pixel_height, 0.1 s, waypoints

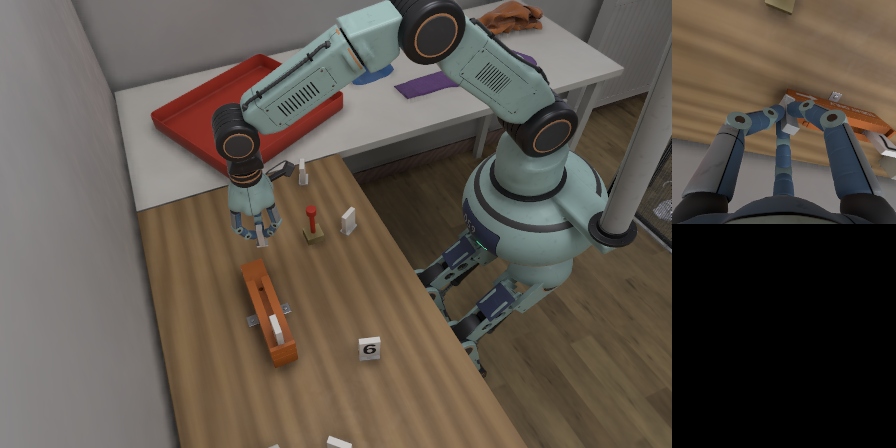R -181 750 649, 1 100 1, 16 1 -99, 7, tips 0 -8 146, 12 6 147, -12 6 146. Base. Camera 879, -2 75 66, 100 3 0

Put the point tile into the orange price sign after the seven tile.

R253236127499489501493t500504498i494497497m506497497 B500500500
